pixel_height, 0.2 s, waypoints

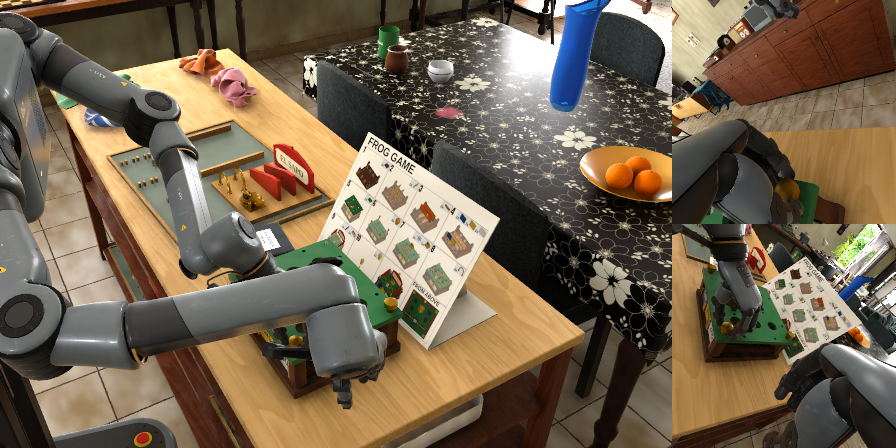R 18 741 644, 0 100 1, 28 -1 96, 34, tips 17 22 123, 26 72 125, 6 72 125, -13 41 66. L -77 849 842, 2 100 1, -96 1 26, 19, tips 17 -29 123, 25 -65 125, 6 -64 124, -14 -43 56. Base. Camera 983, 0 58 82, 100 1 0

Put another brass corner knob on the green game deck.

R351385242500500500501t500500500i500500500m500500500r500500500 L293333148499500501506t500503500i500496500m500496500r500500500 B500500500
